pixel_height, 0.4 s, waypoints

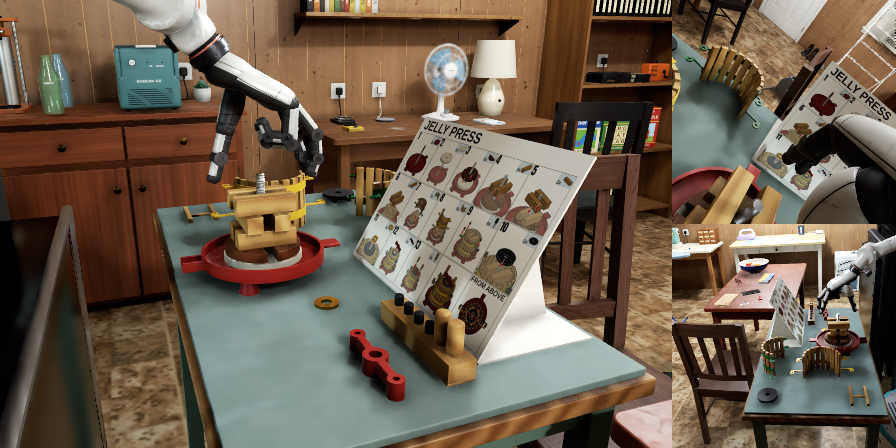R -123 205 925, 1 100 -1, 92 0 40, 136, tips 21 -16 175, 33 149 177, 9 149 178, -14 57 94, -30 55 84. Base. Camera 414, 0 31 95, 100 0 0

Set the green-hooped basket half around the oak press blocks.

R264161220500500500482t500515501i500487501m500486500r500500499l500500501 B500500500
